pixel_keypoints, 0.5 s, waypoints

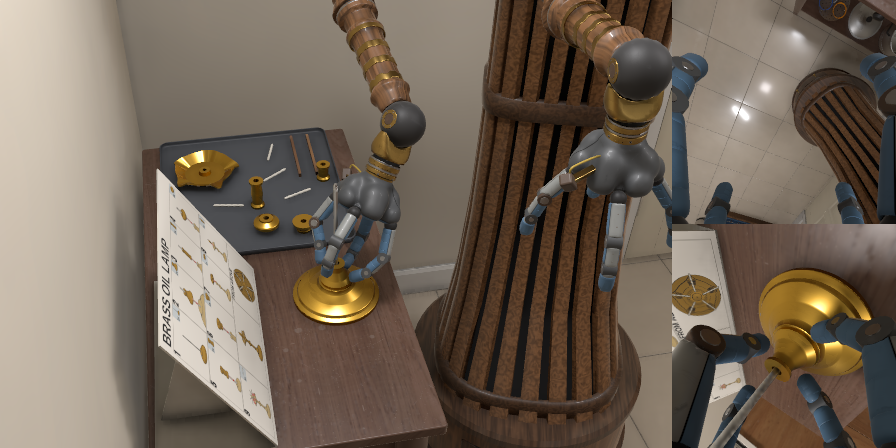R 5 74 1579, -40 89 20, 86 44 -24, 50, tips 0 -34 179, 52 -1 179, 0 35 179, -60 0 179. L 406 12 1313, 1 77 64, -99 -9 12, 195, tips 0 110 179, 110 0 179, 0 -110 179, -110 0 179. Base. Camera 1134, 0 -77 -63

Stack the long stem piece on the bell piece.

R556435516512507516548535515t500495500i488500499m500503500r515500500 L777416500690501500833520500 B500500500
